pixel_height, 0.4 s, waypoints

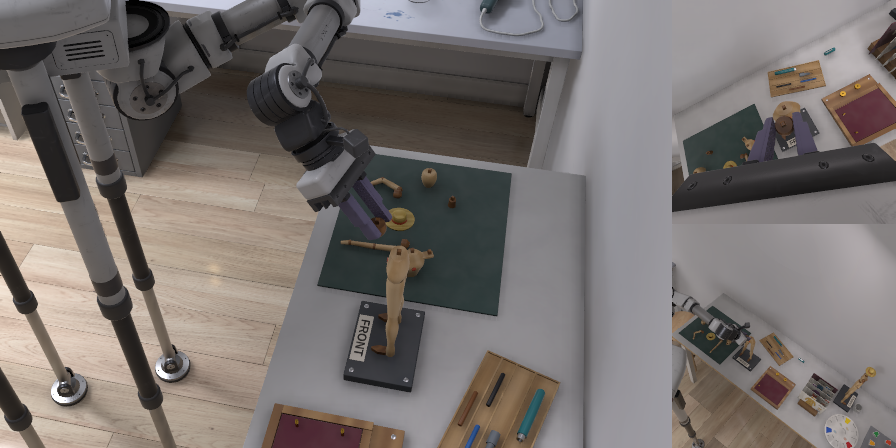R 49 802 732, 57 77 -30, -47 1 -88, 25. Base. Camera 1098, -1 74 67, 100 1 0

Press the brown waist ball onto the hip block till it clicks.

R375225290500500500475 B500500500
